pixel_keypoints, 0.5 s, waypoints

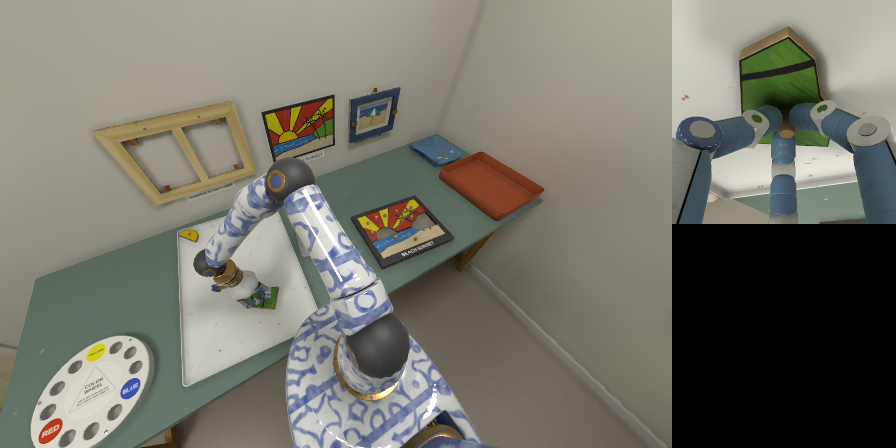R -250 246 790, 29 59 76, 42 -79 45, 8, tips 0 -10 146, 11 7 146, -11 6 147. Base. Head -29 51. Camera 800, 0 -63 -78

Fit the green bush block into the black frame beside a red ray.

R400578460421605467425597462t500504498i491496496m511496495 B500499500
